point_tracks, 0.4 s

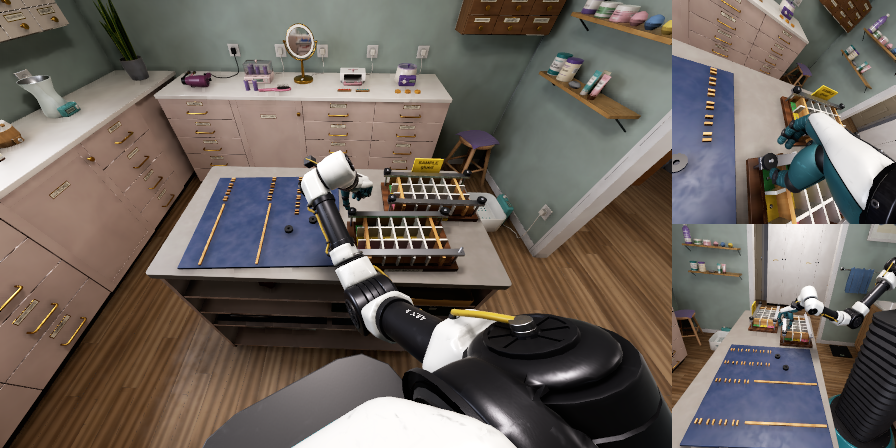R 52 -73 783, 2 65 76, 56 -64 53, 38, tips 15 20 125, 23 73 125, 6 73 125, -10 41 66, -21 39 60. Base. Head -26 48. Camera 674, 0 -67 -75
0: (352.6, 169.7, 0.691)
1: (346.4, 205.5, 0.767)
2: (355.8, 195.0, 0.798)
3: (0.015, 0.020, 0.125)
4: (0.023, 0.073, 0.125)
5: (0.006, 0.073, 0.125)
6: (-0.010, 0.041, 0.066)
7: (-0.021, 0.039, 0.060)
base: (0.000, 0.000, 0.000)
head: (-0.452, 0.838)

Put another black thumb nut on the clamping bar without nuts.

0: (349.9, 169.2, 0.693)
1: (343.8, 206.0, 0.766)
2: (353.3, 193.6, 0.802)
3: (0.015, 0.016, 0.125)
4: (0.023, 0.077, 0.125)
5: (0.006, 0.076, 0.125)
6: (-0.010, 0.040, 0.065)
7: (-0.022, 0.039, 0.059)
